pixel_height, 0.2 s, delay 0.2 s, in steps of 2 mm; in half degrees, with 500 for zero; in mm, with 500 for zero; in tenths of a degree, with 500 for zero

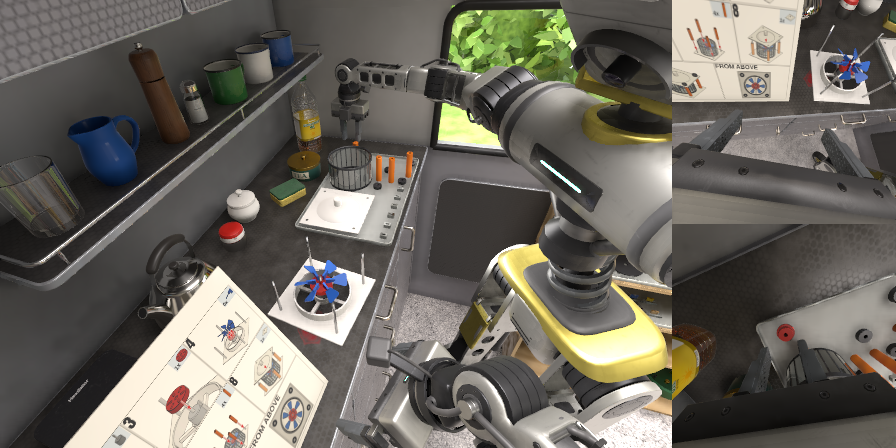R 10 544 1049, 0 100 0, 89 0 -45, 38. L 11 488 206, -52 77 38, 59 0 81, 110. Base. Camera 1491, -5 66 75, 100 8 0

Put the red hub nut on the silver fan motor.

R352151445500500500500 B500500500
